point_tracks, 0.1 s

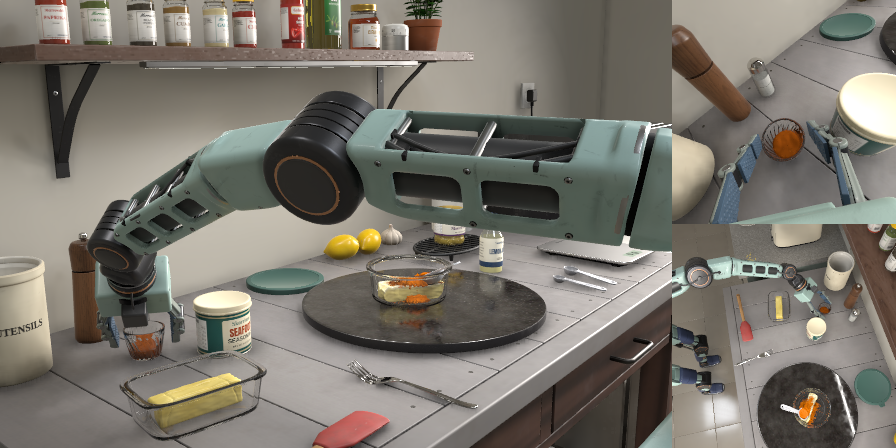R -295 168 1084, -13 55 83, 98 -6 20, 79. Camera 422, -2 -98 -21
0: (135.7, 296.1, 0.985)
1: (110.3, 335.0, 1.075)
2: (176.4, 329.2, 1.094)

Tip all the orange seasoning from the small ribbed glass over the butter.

0: (135.6, 295.7, 0.985)
1: (120.1, 333.9, 1.077)
2: (166.8, 329.7, 1.091)
